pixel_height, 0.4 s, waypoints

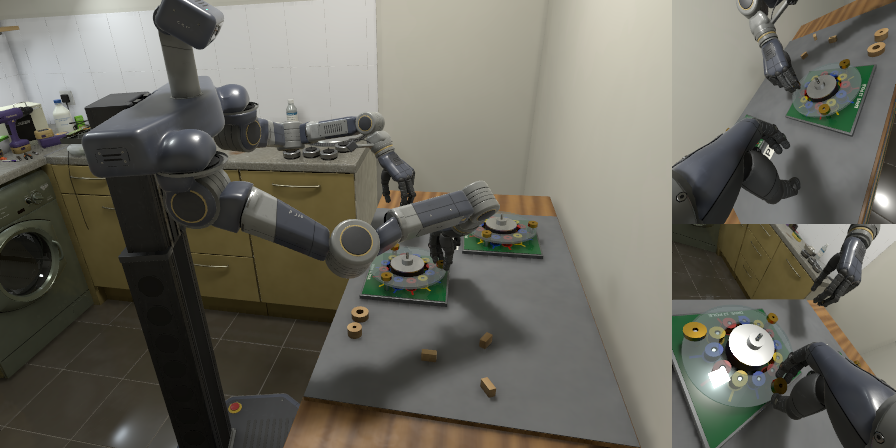R 225 631 1000, 0 100 0, -28 0 96, 21, tips 15 29 125, 24 65 126, 6 65 126, -10 40 66, -21 39 60. L 138 571 1242, 0 100 0, -66 0 75, 44, tips 16 -17 124, 23 -76 125, 6 -76 125, -9 -40 66, -21 -39 59. Base. Camera 707, -3 45 89, 100 6 0

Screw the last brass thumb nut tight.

R441261075500541500482t503522492i498491497m499490496r500500495l500500497 L395200136500500500499t500500500i500500500m500500500r500500500l501500500 B500500500
